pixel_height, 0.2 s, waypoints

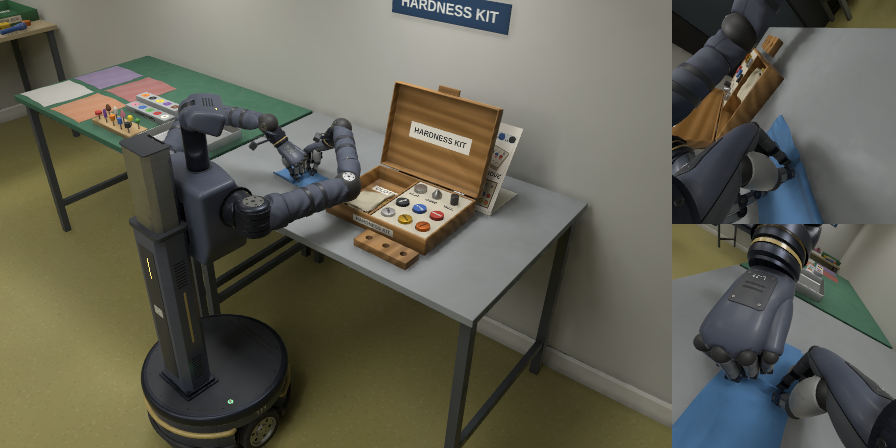R -106 1106 2053, -15 98 -15, -74 0 67, 0, tips 17 37 125, 17 52 126, 7 45 62, -10 42 56, -22 42 51. L -156 1105 1999, 14 98 15, -74 1 67, 0, tips 15 -39 125, 16 -53 126, 7 -44 64, -9 -41 57, -21 -40 52. Base. Camera 1123, -1 55 84, 100 1 0

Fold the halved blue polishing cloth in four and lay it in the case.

R310166035500501500500t500523491i504476489m500500500r500501500l501499501 L295173036500500500501t503475490i505524489m500499499r499498499l500499499 B500500500
